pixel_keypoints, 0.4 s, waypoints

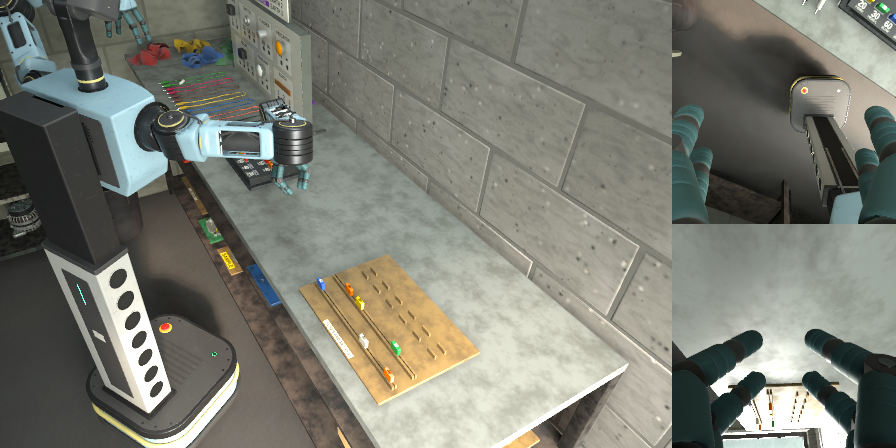R -120 -106 1518, 24 93 28, 86 -34 38, 29, tips 18 -23 131, 19 23 131, -19 22 131, -19 -23 131. L -640 -581 1617, -1 78 62, 86 32 -39, 112, tips 19 66 131, 19 -66 131, -19 -66 131, -19 66 131. Base. Camera 1828, 1 -78 -63

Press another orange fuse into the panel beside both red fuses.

R473426424474496422493485425t500500500i500500500m500500500r500500500 L284158500
